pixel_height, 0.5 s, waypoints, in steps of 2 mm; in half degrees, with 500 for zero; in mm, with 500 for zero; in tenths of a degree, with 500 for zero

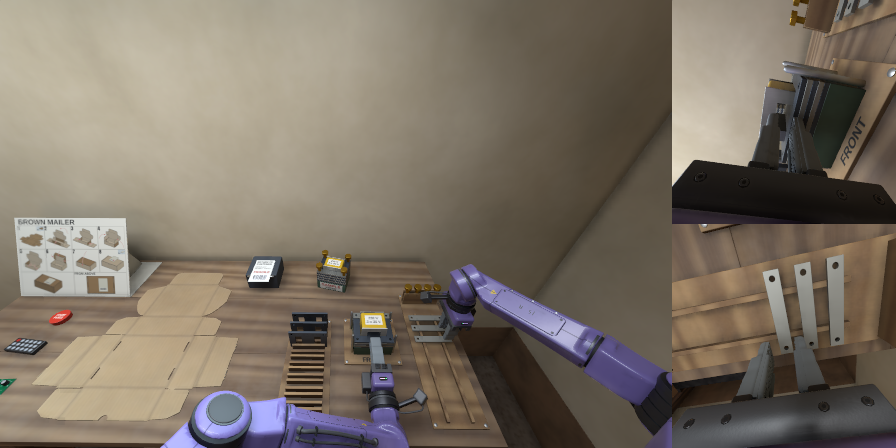R 335 655 402, 0 100 0, 1 0 100, 27. L 110 641 349, 1 3 100, 0 100 -3, 16. Base. Camera 1565, 0 56 83, 100 0 0

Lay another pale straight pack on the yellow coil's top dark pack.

R450337434501499500500 L374344462500501501500 B500500500
